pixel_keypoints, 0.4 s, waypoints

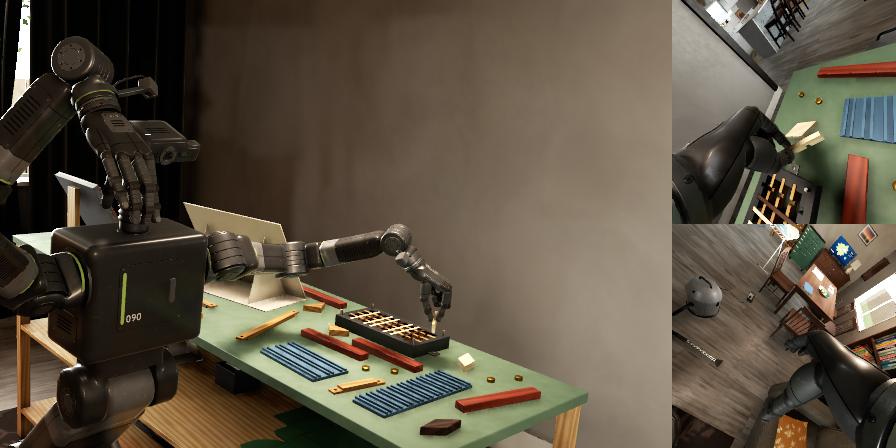R -300 -23 1105, -7 98 19, 73 18 -66, 96, tips 15 -12 123, 21 106 124, 4 106 125, -13 107 122, -28 104 102. L 256 238 1968, 0 98 18, -99 -2 11, 0, tips 15 -36 125, 16 -54 126, 6 -43 71, -10 -41 63, -22 -39 57. Base. Camera 1572, 7 -98 -19

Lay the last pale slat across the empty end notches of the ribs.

R295351500t500500500 L589559537584623537591624533t500497500i500504499m500500500r500500500l500500501
